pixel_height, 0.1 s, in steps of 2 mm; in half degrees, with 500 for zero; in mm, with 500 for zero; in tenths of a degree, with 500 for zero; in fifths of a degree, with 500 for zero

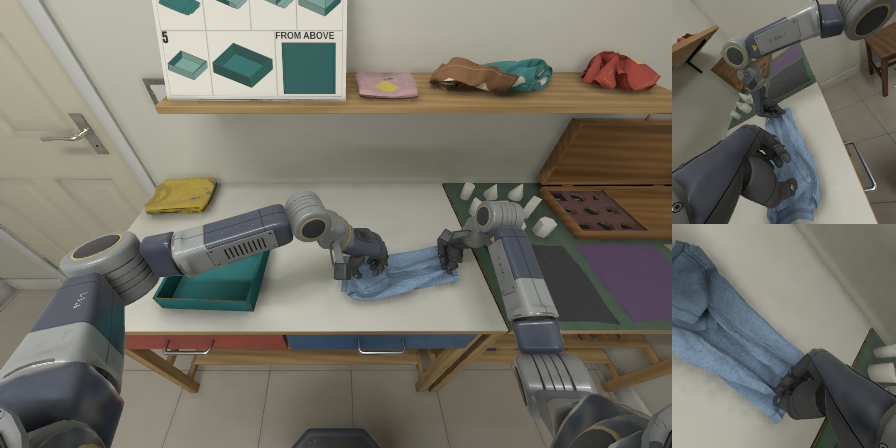R 312 616 425, 9 95 -31, -27 32 91, 0, tips 15 38 126, 19 52 126, 5 49 126, -13 47 122, -28 49 110. L 71 513 342, 3 100 1, -95 3 -31, 23, tips 15 -28 124, 21 -66 125, 4 -66 125, -13 -66 122, -28 -68 109. Base. Head 0 46. Camera 1446, 0 72 69, 100 0 0

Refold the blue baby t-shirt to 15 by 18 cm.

R446267414500499500500t503527488i500486494m500491495r500500500l500500500 L366271466500500500501t500500500i500500500m500500500r500500500l500500500 B500500500 E500499
